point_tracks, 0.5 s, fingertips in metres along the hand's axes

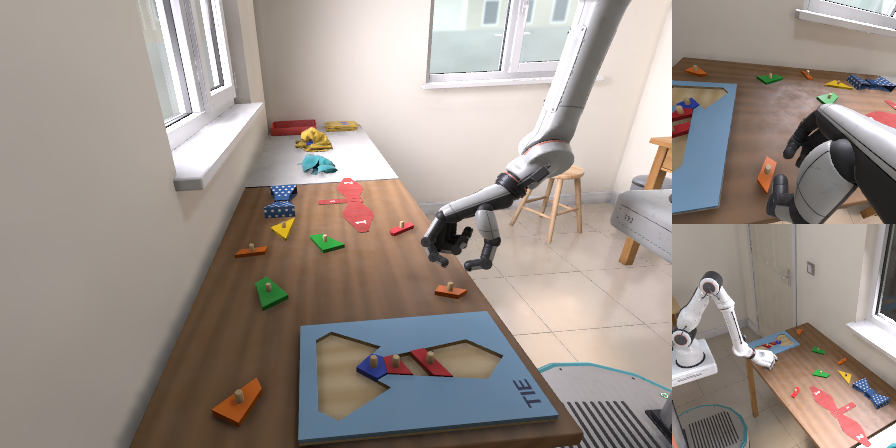R 253 97 766, -12 99 7, -92 -14 37, 14, tips 24 41 155, 25 92 157, 9 62 106, -14 57 93, -30 56 84. Base. Camera 476, -4 -90 -43
0: (463.0, 212.4, 0.758)
1: (463.2, 270.3, 0.759)
2: (446.2, 267.2, 0.772)
3 thumb: (0.024, 0.041, 0.155)
4 index: (0.025, 0.092, 0.157)
5 middle: (0.009, 0.062, 0.106)
6 ring: (-0.014, 0.057, 0.093)
7 little: (-0.030, 0.056, 0.084)
base: (0.000, 0.000, 0.000)

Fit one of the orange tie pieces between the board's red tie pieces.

0: (458.4, 225.8, 0.752)
1: (457.9, 284.0, 0.754)
2: (442.8, 281.2, 0.765)
3 thumb: (0.024, 0.047, 0.155)
4 index: (0.025, 0.089, 0.157)
5 middle: (0.009, 0.062, 0.105)
